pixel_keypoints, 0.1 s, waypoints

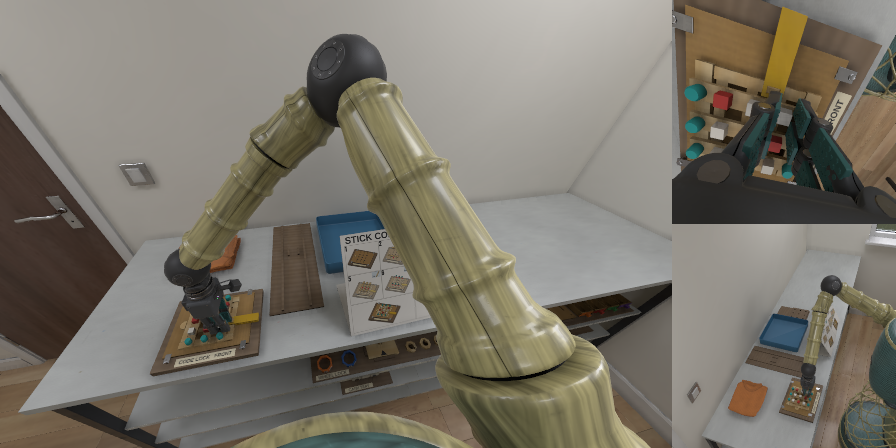R -327 279 632, 0 81 59, 19 58 -79, 17. Base. Camera 1501, 0 -80 -60

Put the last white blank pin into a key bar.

R369605493384635494382653494 B500500500
